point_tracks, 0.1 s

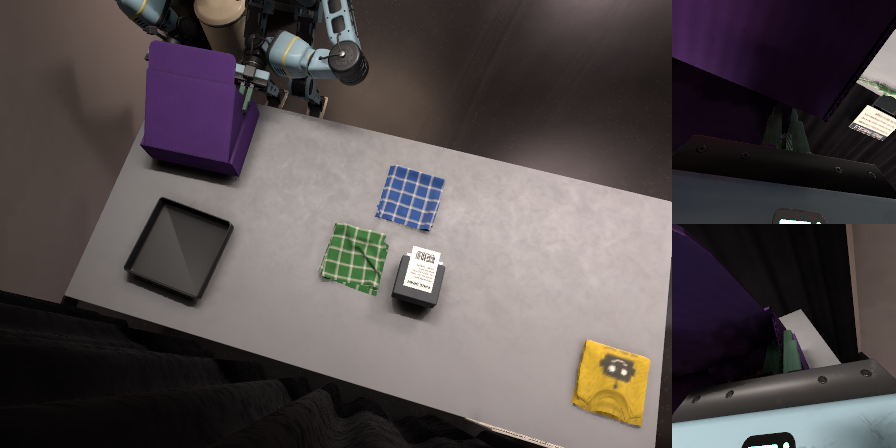R -534 -398 1378, -33 91 -26, -92 -26 28, 2. L -277 -344 1388, -20 95 -25, 97 24 10, 8. Base. Camera 2142, -4 -30 -95
0: (169.2, 52.7, 1.409)
1: (155.0, 87.0, 1.375)
2: (148.8, 85.7, 1.381)
10: (250.9, 70.5, 1.418)
11: (245.4, 107.1, 1.390)
12: (236.0, 104.7, 1.387)
base: (0.000, 0.000, 0.000)

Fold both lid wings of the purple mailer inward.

0: (168.7, 52.6, 1.408)
1: (154.6, 87.3, 1.377)
2: (149.0, 86.1, 1.382)
10: (250.8, 70.2, 1.421)
11: (245.3, 106.4, 1.390)
12: (236.5, 104.3, 1.388)
